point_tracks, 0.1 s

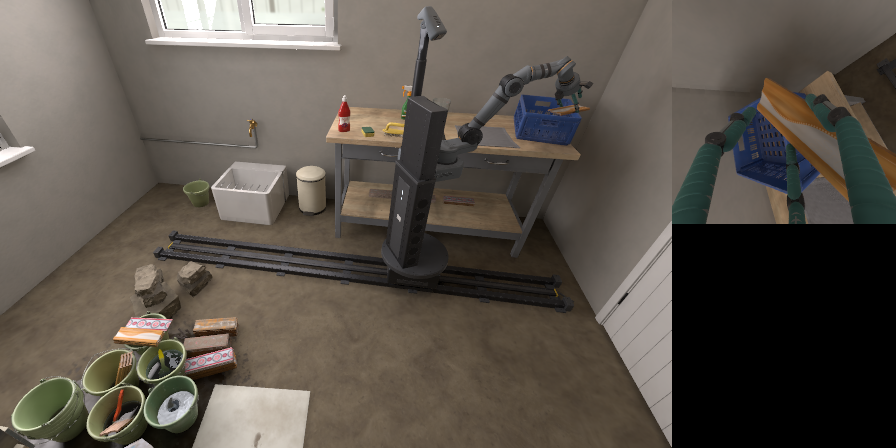R 1270 -642 1738, 64 34 69, 9 85 -51, 88. Base. Camera 1704, 0 -79 -61
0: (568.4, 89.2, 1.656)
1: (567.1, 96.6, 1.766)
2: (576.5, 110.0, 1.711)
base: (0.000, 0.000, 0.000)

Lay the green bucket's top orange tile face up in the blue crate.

0: (568.2, 88.9, 1.656)
1: (567.5, 97.1, 1.763)
2: (575.7, 108.8, 1.714)
base: (0.058, -0.031, 0.094)
